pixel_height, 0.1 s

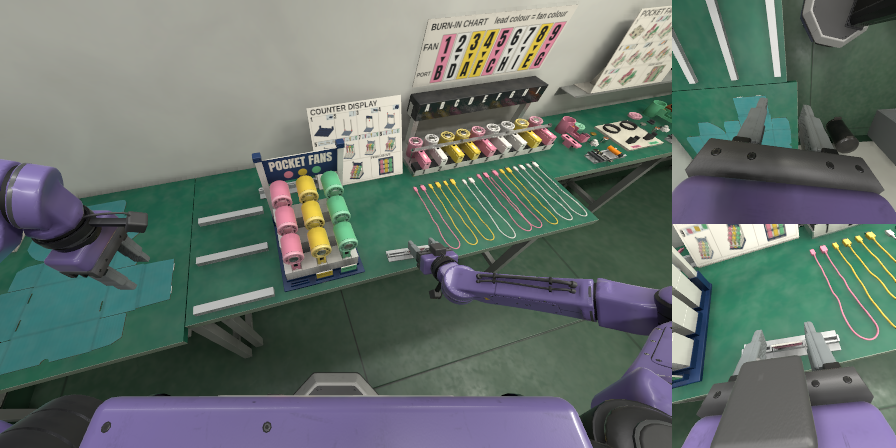R 266 684 411, -14 52 84, 99 0 16, 56. L -380 437 207, 0 100 0, 0 0 -100, 46. Base. Head 0 54. Camera 761, 0 81 58, 100 0 0

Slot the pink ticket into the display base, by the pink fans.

R420244072 L131269324 B500500500
